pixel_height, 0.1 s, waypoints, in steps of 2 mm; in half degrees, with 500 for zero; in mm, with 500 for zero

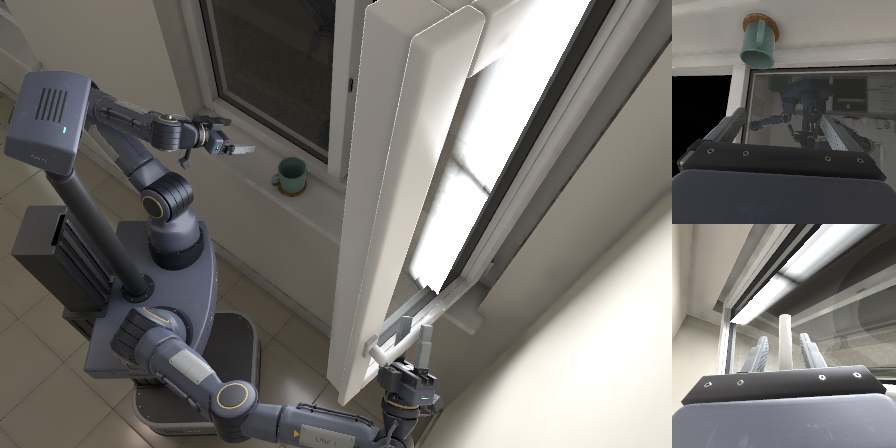R 181 849 323, 16 -55 82, -46 70 55, 46. L -223 1053 949, 66 55 51, -62 1 78, 109. Camera 2298, 4 84 53, 100 -5 0

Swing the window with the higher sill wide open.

R409344719500513500500 L236134622500500500500
